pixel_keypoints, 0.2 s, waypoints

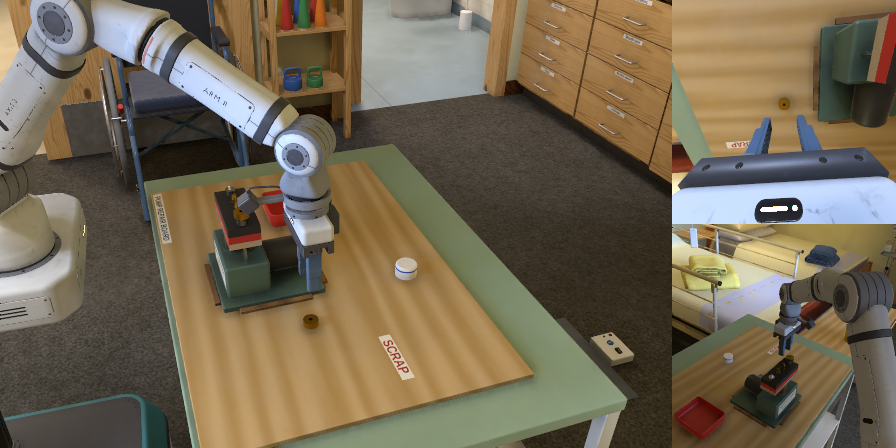R -41 80 1044, 0 84 54, -32 -51 80, 36. Base. Camera 746, 0 -84 -54

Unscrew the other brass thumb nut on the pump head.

R471435473477552474467522475
